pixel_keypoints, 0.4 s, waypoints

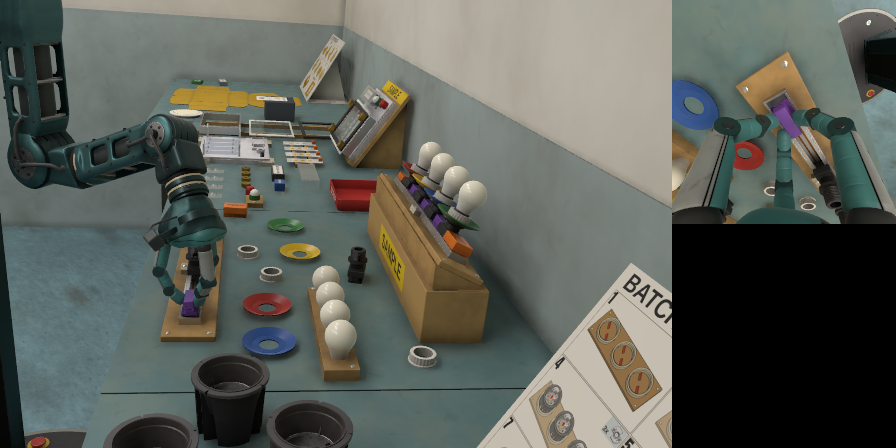R -220 109 1034, -5 94 33, -59 -30 75, 16, tips 0 -15 150, 17 10 152, -12 7 150. Base. Camera 1318, 7 -94 -34

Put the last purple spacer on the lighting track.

R365502504362614508356606497t500504498i488493494m507496496 B500500500
